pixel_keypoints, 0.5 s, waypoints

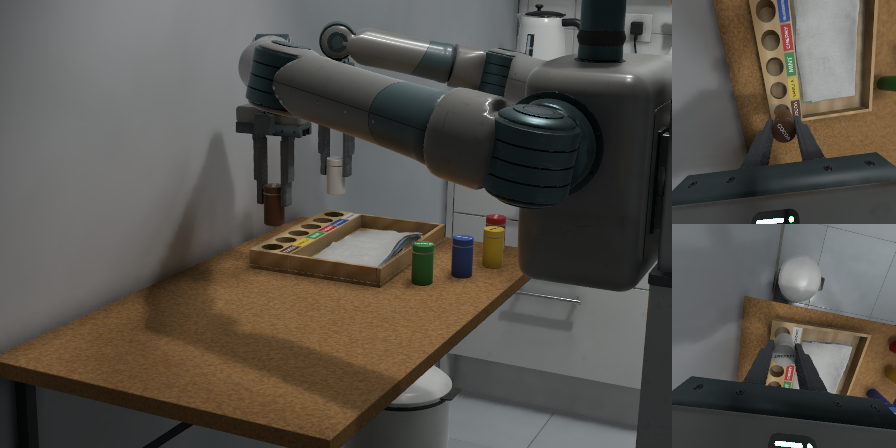R 0 -110 2263, -1 97 25, 91 11 -40, 37. L -112 -47 2026, 0 97 25, 91 11 -40, 37. Base. Camera 1365, 1 -97 -26

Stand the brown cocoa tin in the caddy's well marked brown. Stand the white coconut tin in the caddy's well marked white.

R498357506485442505509447506 L435392506448491507423486505
